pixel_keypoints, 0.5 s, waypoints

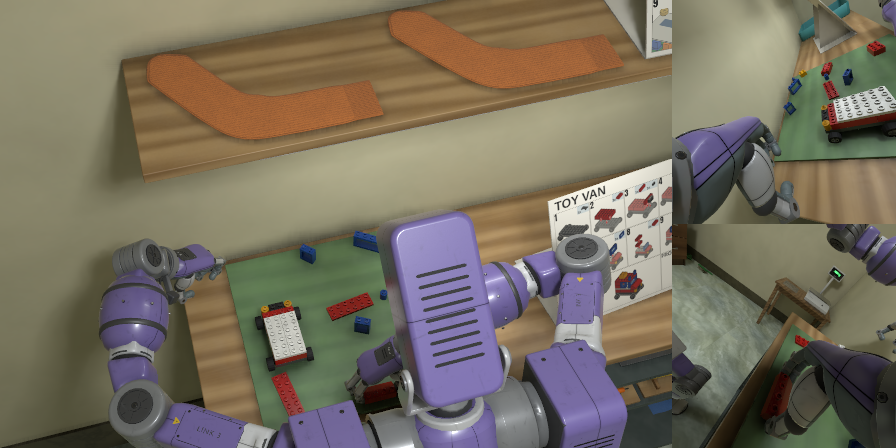R 82 325 1692, 1 59 81, -97 21 -15, 59, tips 15 9 125, 24 82 125, 7 83 125, -10 40 60. L -268 128 1729, 0 59 81, -69 58 -42, 25, tips 16 -19 107, 16 -75 108, 6 -43 74, -10 -40 66. Base. Camera 2361, 0 -59 -81

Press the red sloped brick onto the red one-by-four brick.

R518656487534696487501708488t501515499i499492499m500493499r500502495 L358544500357605499376582501t500500500i500500500m500500500r500500500
